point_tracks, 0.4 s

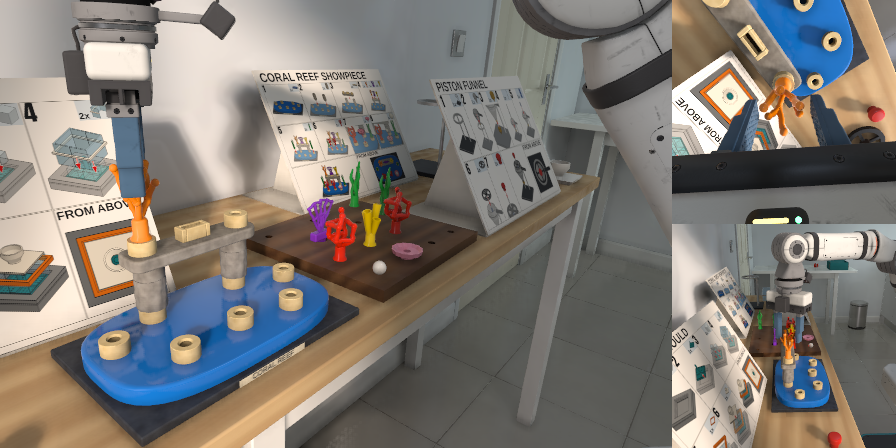R -196 -47 468, -4 94 34, 33 34 -88, 51. Base. Camera 1161, 4 -94 -34
0: (119.3, 42.8, 0.427)
1: (134.3, 166.3, 0.499)
2: (131.2, 184.7, 0.437)
base: (0.000, 0.000, 0.000)

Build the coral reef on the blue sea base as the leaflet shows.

0: (133.4, -29.5, 0.419)
1: (146.2, 107.8, 0.484)
2: (145.4, 115.5, 0.436)
